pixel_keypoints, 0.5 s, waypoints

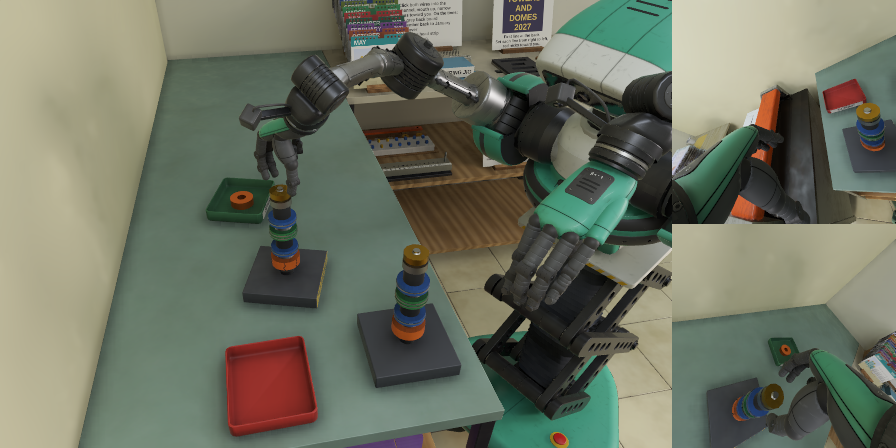R -95 -76 875, 0 81 59, -60 -47 65, 54, tips 15 12 124, 24 81 126, 6 81 125, -10 41 66, -22 39 59. L 251 53 617, 1 80 59, 80 -36 48, 96, tips 15 12 123, 21 -106 124, 4 -106 125, -13 -107 122, -28 -104 102. Base. Camera 691, -1 -80 -59

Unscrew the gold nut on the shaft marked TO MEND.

R438351512454459514434434508t500503500i500496500m500497500r500500500l500500500 L732438500 B500500500
